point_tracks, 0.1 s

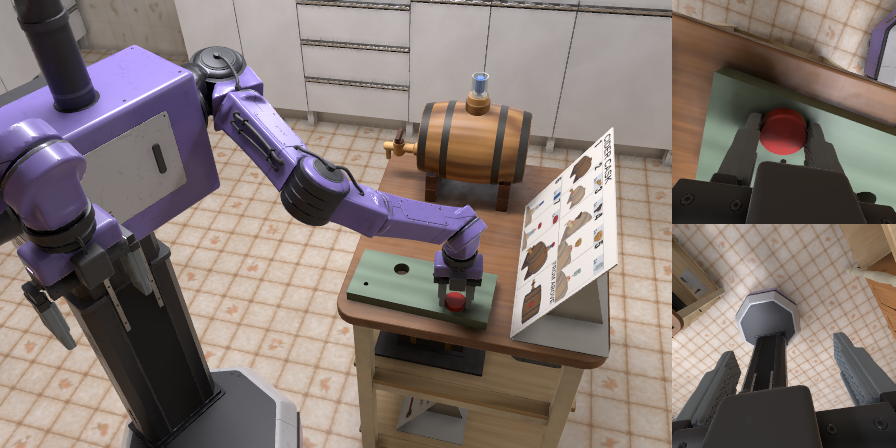R -273 99 747, 7 73 68, -67 54 -51, 94. L 254 161 1353, 7 73 68, -98 -6 16, 45. Base. Camera 1098, -7 -73 -68
0: (66.1, 233.8, 0.665)
1: (142.6, 278.8, 0.776)
2: (59.2, 337.6, 0.718)
10: (457.9, 259.6, 1.271)
11: (438.9, 297.2, 1.359)
12: (469.7, 299.6, 1.348)
base: (0.000, 0.000, 0.000)

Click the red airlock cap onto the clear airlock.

0: (66.4, 233.6, 0.665)
1: (142.8, 278.6, 0.776)
2: (59.4, 337.3, 0.718)
10: (458.3, 256.8, 1.268)
11: (441.7, 294.9, 1.354)
12: (467.7, 296.9, 1.346)
